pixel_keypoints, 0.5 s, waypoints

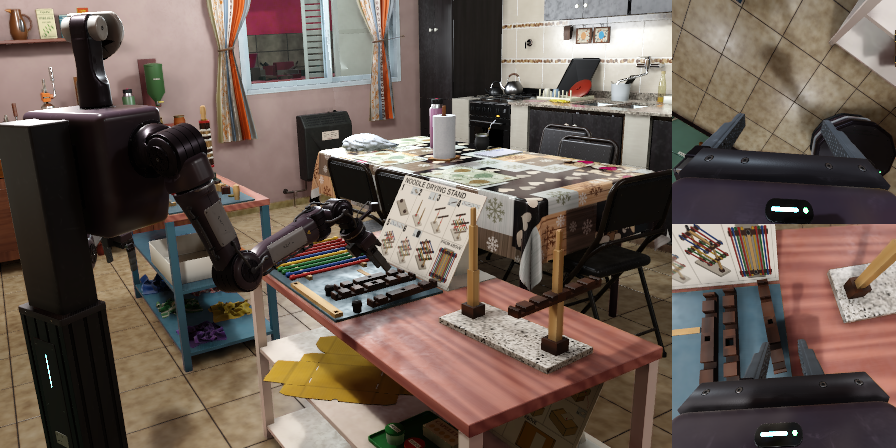R 127 113 1763, 59 70 40, 43 15 -89, 39. L -707 128 2099, 5 91 42, 83 19 -52, 110. Base. Camera 725, -5 -96 -27

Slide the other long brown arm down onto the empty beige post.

R494535554515566558526573561 L279507500 B500500500
